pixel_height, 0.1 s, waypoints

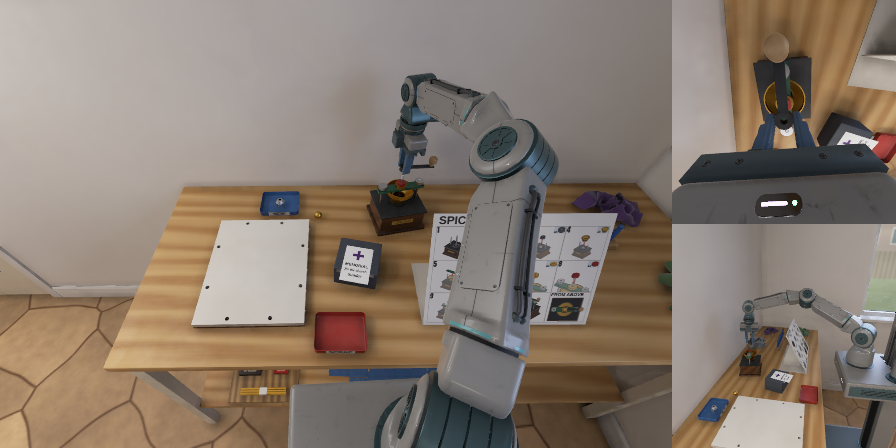R 196 581 733, 0 100 1, 21 1 -98, 25. Base. Head -3 49. Camera 801, 0 75 66, 100 0 0

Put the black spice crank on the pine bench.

R399152265499490499475 B501500500 E498496
